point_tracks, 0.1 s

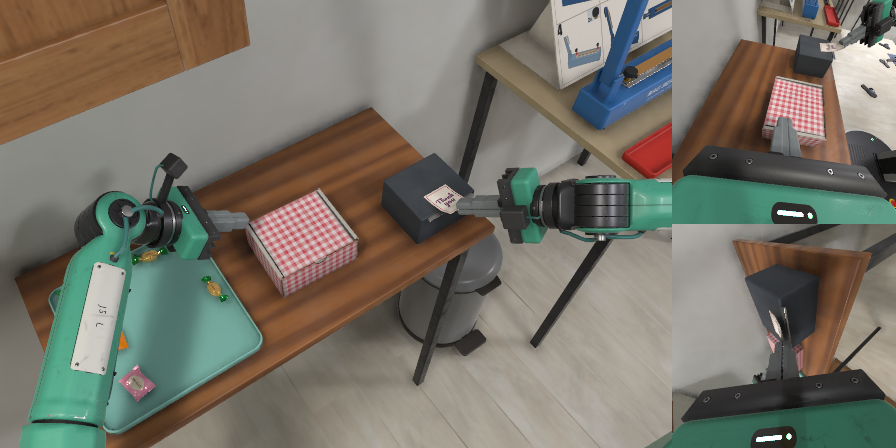R 214 -29 947, -78 -1 63, 32 85 41, 0. L -152 -5 899, 68 -3 73, 56 67 -49, 0. Base. Camera 1651, 0 -59 -81
0: (537.5, 204.9, 0.872)
1: (463.4, 200.0, 0.943)
2: (466.2, 210.7, 0.951)
10: (169.8, 221.7, 0.811)
11: (240.9, 224.1, 0.894)
12: (234.9, 215.5, 0.904)
base: (0.000, 0.000, 0.000)

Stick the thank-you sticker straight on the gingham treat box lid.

0: (545.9, 200.3, 0.851)
1: (469.5, 195.6, 0.922)
2: (472.3, 206.4, 0.930)
10: (169.9, 221.7, 0.810)
11: (241.2, 224.2, 0.894)
12: (235.0, 215.5, 0.904)
